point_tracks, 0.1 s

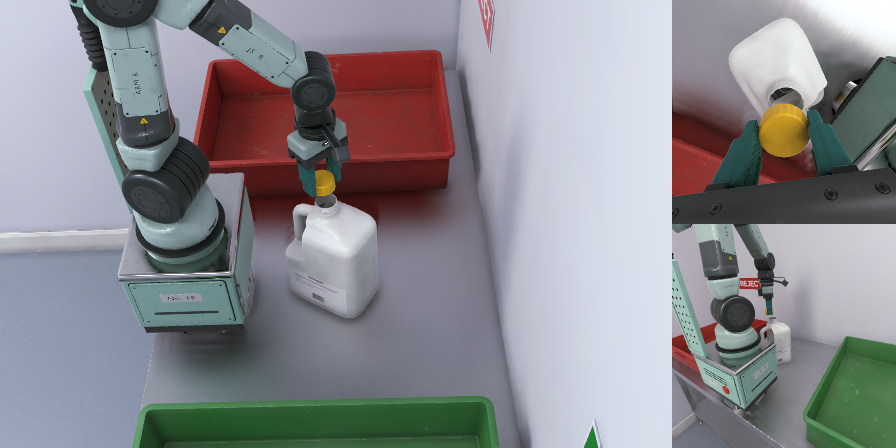R -26 -79 1367, 6 67 74, -77 51 -39, 46. Camera 1267, -6 -67 -74
0: (315.5, 129.3, 1.278)
1: (334.9, 170.5, 1.380)
2: (306.6, 188.3, 1.354)

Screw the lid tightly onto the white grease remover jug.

0: (315.7, 129.4, 1.278)
1: (332.2, 172.6, 1.378)
2: (309.4, 186.8, 1.357)
